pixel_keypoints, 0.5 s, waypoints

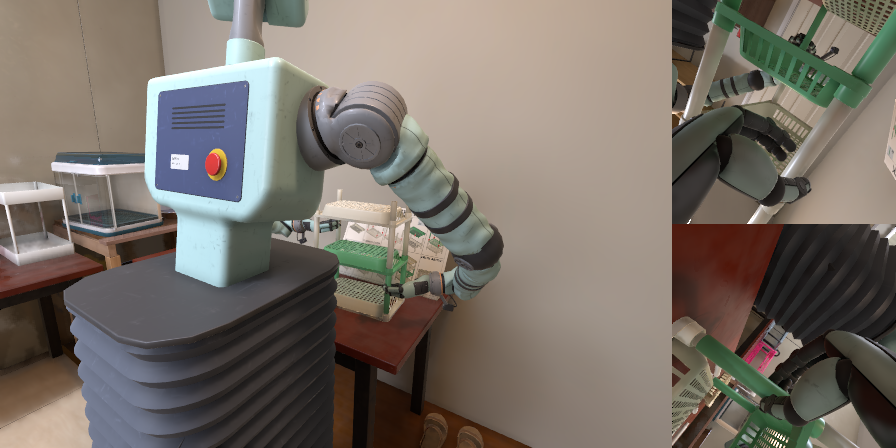R 150 179 923, -65 1 76, -75 12 -65, 12, tips 13 24 105, 18 48 106, 6 49 106. L 0 -7 1137, 95 -26 14, -21 -22 95, 28, tips 13 -19 104, 20 -59 105, 5 -60 105. Base. Camera 1109, 2 -97 -24

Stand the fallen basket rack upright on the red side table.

R588602500554592496549595504t503520493i500489496m499494498 L467509500499495493500497508t500492500i500510500m500510500 B500500500
